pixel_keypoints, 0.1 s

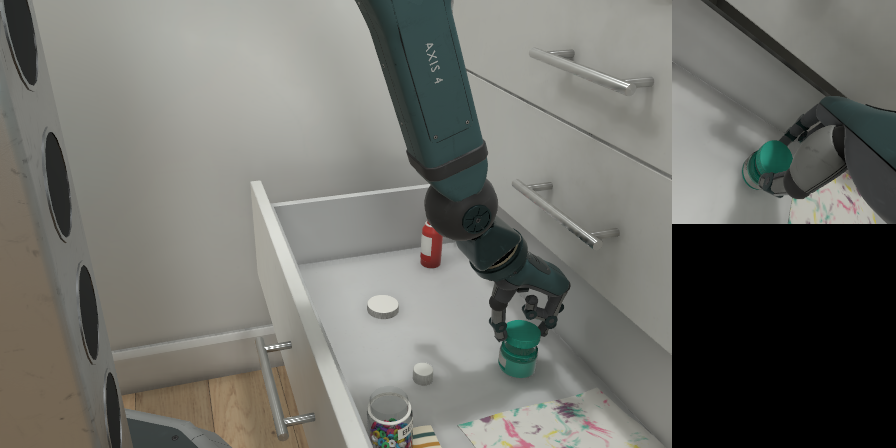R 240 135 795, -1 84 55, 99 -8 13, 26, tips 15 19 124, 15 74 125, 6 45 63. Camera 554, -1 -89 -46

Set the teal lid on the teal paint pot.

R702548502673661504696658501t500508499i501491498m500500500
